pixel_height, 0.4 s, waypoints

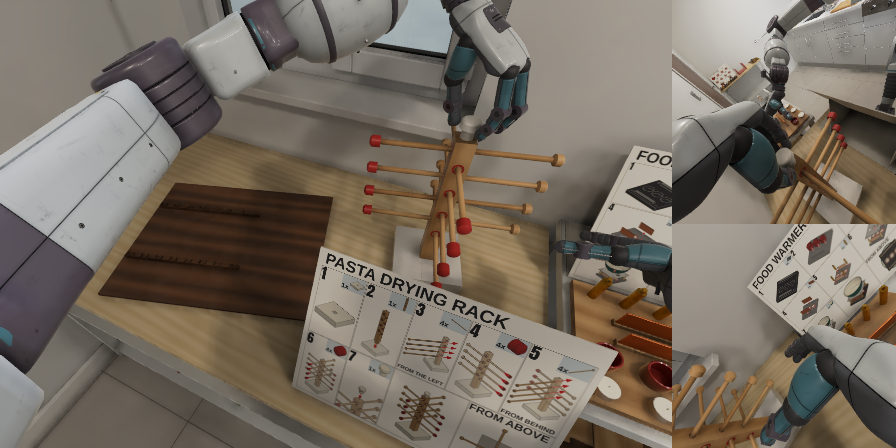R 425 448 358, -65 38 66, 75 46 47, 119, tips 22 -13 152, 30 130 154, 6 130 155. L 224 288 492, 1 100 -2, -73 2 69, 34, tips 22 -31 153, 34 -85 155, 9 -85 155. Base. Head 17 48. Camera 684, 0 74 67, 100 0 0

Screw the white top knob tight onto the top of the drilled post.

R579243237500500500499t500500500i500500500m500500500 L470120396500441501501t500500500i500500500m500499500 B500500500
